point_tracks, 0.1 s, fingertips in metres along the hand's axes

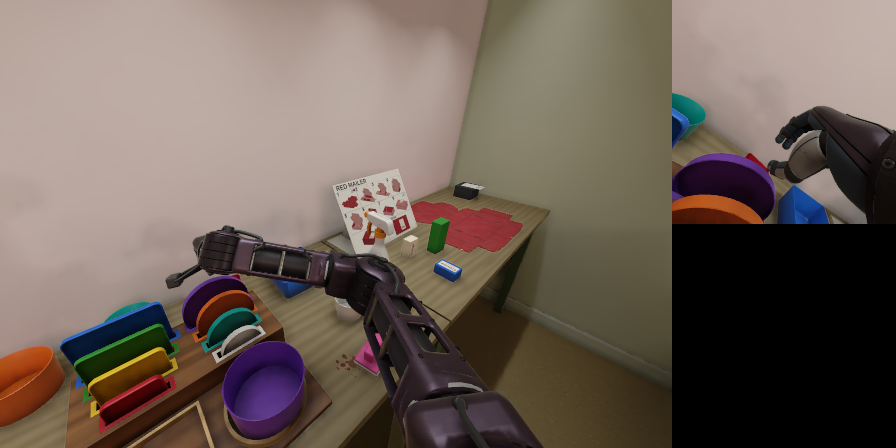R -297 95 566, -27 65 72, -55 -71 44, 23, tips 13 21 104, 20 57 105, 6 57 105, -8 34 55, -18 33 50. Base. Head -42 26. Camera 551, 0 -90 -44
0: (199.8, 231.8, 0.480)
1: (209.6, 271.5, 0.557)
2: (203.6, 256.7, 0.576)
3 thumb: (0.013, 0.021, 0.104)
4 index: (0.020, 0.057, 0.105)
5 middle: (0.006, 0.057, 0.105)
6 ring: (-0.008, 0.034, 0.055)
7 little: (-0.018, 0.033, 0.050)
base: (0.000, 0.000, 0.000)
head: (-0.733, 0.459)

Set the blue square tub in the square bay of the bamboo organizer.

0: (199.9, 232.0, 0.480)
1: (209.9, 272.3, 0.556)
2: (203.4, 256.2, 0.577)
3 thumb: (0.013, 0.018, 0.105)
4 index: (0.020, 0.062, 0.107)
5 middle: (0.005, 0.059, 0.106)
6 ring: (-0.008, 0.033, 0.056)
